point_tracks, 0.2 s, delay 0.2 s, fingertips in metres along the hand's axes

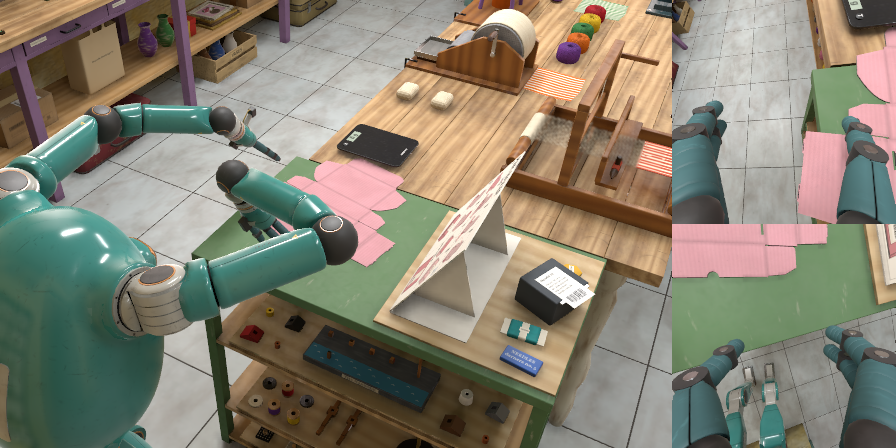R -142 48 1635, 32 63 71, 74 30 -60, 90, tips 0 -54 146, 12 53 147, -12 53 147. L -234 -227 2030, 27 18 95, 82 47 -32, 126, tips 0 75 145, 12 -74 147, -12 -74 147. Base. Camera 2057, 2 -77 -63
0: (253.8, 210.5, 1.550)
1: (258.6, 236.1, 1.668)
2: (290.9, 250.9, 1.601)
3 thumb: (0.000, -0.054, 0.146)
4 index: (0.012, 0.053, 0.147)
5 middle: (-0.012, 0.053, 0.147)
10: (238.6, 133.1, 1.917)
11: (274.8, 156.4, 2.007)
12: (235.5, 134.7, 2.054)
13 thumb: (0.000, 0.075, 0.145)
14 index: (0.012, -0.074, 0.147)
15 middle: (-0.012, -0.074, 0.147)
base: (0.000, 0.000, 0.000)

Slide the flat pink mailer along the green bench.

0: (288.2, 205.6, 1.589)
1: (294.8, 226.6, 1.712)
2: (326.6, 241.5, 1.643)
4 index: (0.012, 0.054, 0.147)
5 middle: (-0.012, 0.054, 0.147)
10: (238.7, 133.1, 1.917)
11: (274.8, 156.5, 2.007)
12: (235.5, 134.7, 2.054)
